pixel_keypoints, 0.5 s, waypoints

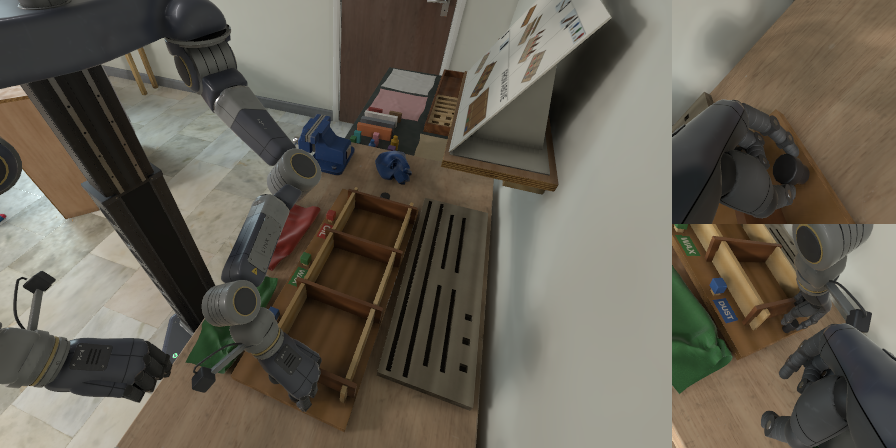R -304 243 530, 4 67 74, 99 -15 8, 22, tips 15 21 124, 15 73 126, 6 43 74, -10 41 66, -22 39 59. L -75 316 616, -1 67 74, -86 -39 34, 10, tips 6 -29 124, 25 -63 125, 7 -45 69, -9 -41 62, -22 -40 56. Base. Camera 720, 1 -68 -74

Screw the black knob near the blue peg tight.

R270679500297728499327719500t500500500i500500500m500500500r500500500l500500500 L455717501455744499465756502t491499500i508500500m500500500r500500500l500500500 B500500500
